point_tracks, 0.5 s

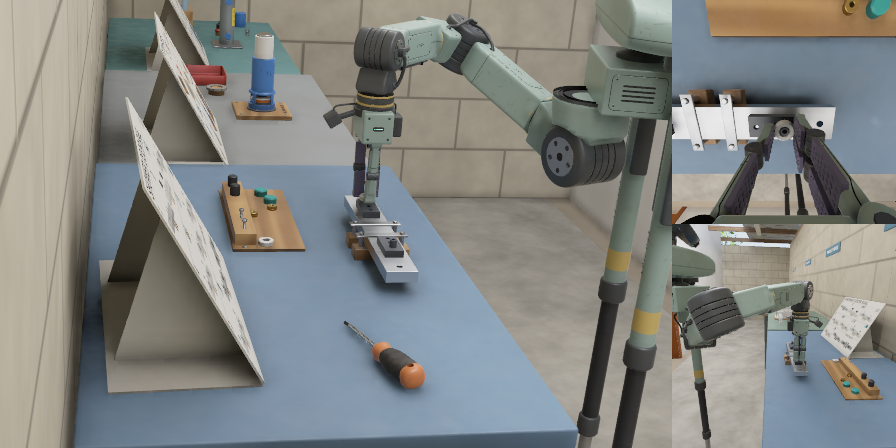R 55 -59 1925, -7 94 35, -17 -35 92, 24. Base. Camera 681, 7 -94 -35
0: (372.4, 121.7, 1.883)
1: (369.5, 193.0, 1.905)
2: (364.5, 184.8, 1.945)
base: (0.000, 0.000, 0.000)

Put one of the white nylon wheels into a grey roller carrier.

0: (372.2, 124.5, 1.885)
1: (369.9, 196.7, 1.902)
2: (363.7, 186.5, 1.952)
